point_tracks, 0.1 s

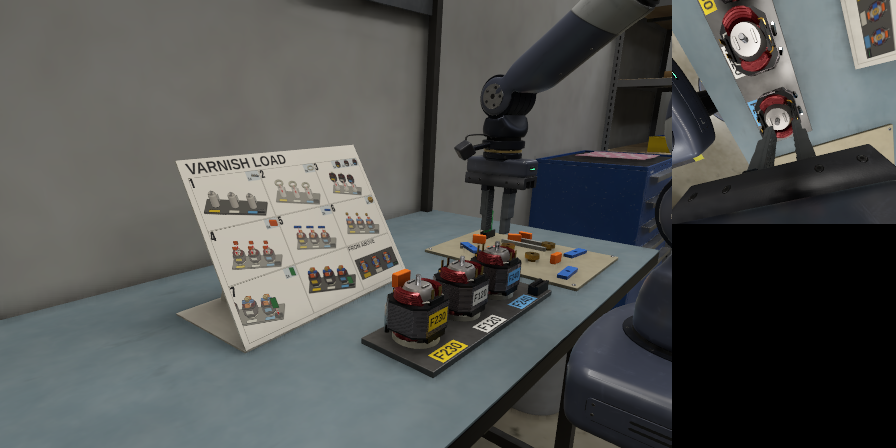R 288 2 815, -1 97 24, -66 -18 73, 25. Base. Camera 331, 0 -97 -25
0: (500.8, 157.4, 0.786)
1: (506.0, 226.6, 0.799)
2: (483.1, 221.9, 0.831)
base: (0.000, 0.000, 0.000)

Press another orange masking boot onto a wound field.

0: (516.2, 156.8, 0.821)
1: (521.4, 223.0, 0.834)
2: (498.9, 218.7, 0.866)
